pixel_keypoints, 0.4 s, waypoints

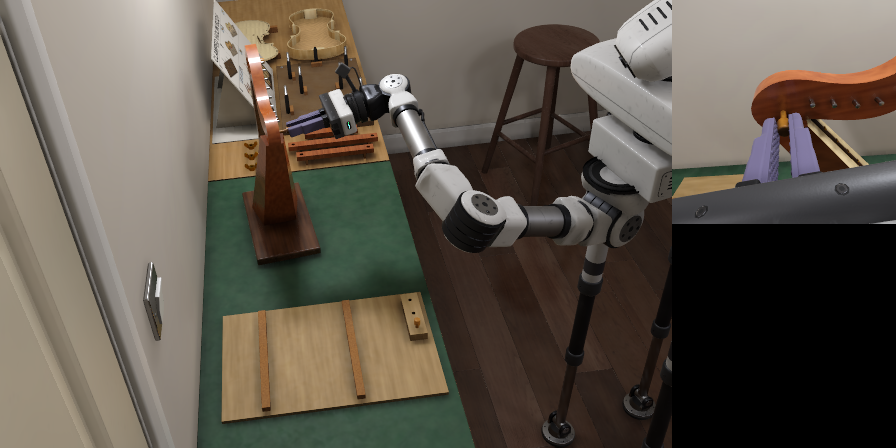R -88 -197 1589, -95 33 -3, -23 -60 77, 11. Camera 1166, -7 -78 -62

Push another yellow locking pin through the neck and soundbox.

R503331499449362501447355496
